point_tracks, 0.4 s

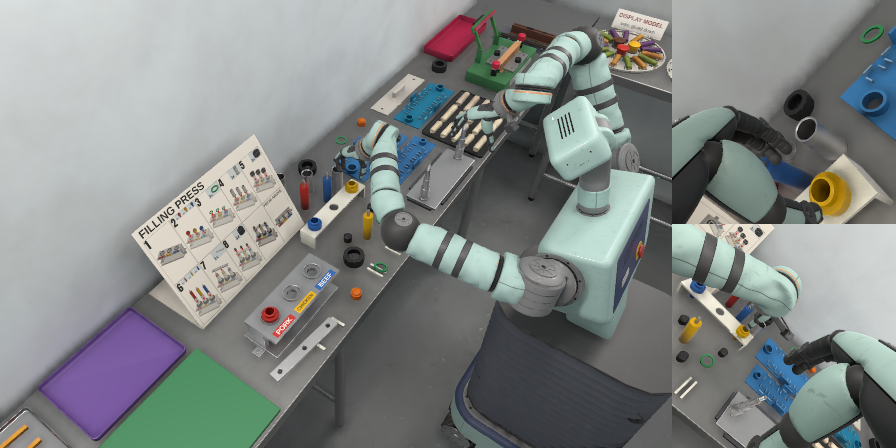R 324 -198 1299, 0 67 74, -80 -44 40, 81, tips 13 -10 103, 18 89 104, 3 90 105. L 45 -149 1559, 0 67 75, 81 43 -39, 48, tips 13 -9 104, 18 -70 105, 3 -70 105. Base. Camera 1181, 0 -67 -75
0: (481.7, 97.0, 1.210)
1: (491.3, 147.7, 1.279)
2: (452.9, 131.5, 1.319)
3: (0.013, -0.010, 0.103)
4: (0.018, 0.089, 0.104)
5: (0.003, 0.090, 0.105)
10: (351.9, 137.5, 1.470)
11: (360.9, 175.3, 1.546)
12: (341.1, 165.8, 1.572)
13: (0.013, -0.009, 0.104)
14: (0.018, -0.070, 0.105)
15: (0.003, -0.070, 0.105)
base: (0.000, 0.000, 0.000)

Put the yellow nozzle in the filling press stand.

0: (481.8, 97.0, 1.210)
1: (491.3, 147.7, 1.279)
2: (453.0, 131.5, 1.319)
10: (351.5, 148.4, 1.495)
11: (356.4, 183.1, 1.576)
12: (344.7, 177.3, 1.592)
13: (0.013, -0.024, 0.104)
14: (0.018, -0.056, 0.105)
15: (0.003, -0.056, 0.105)
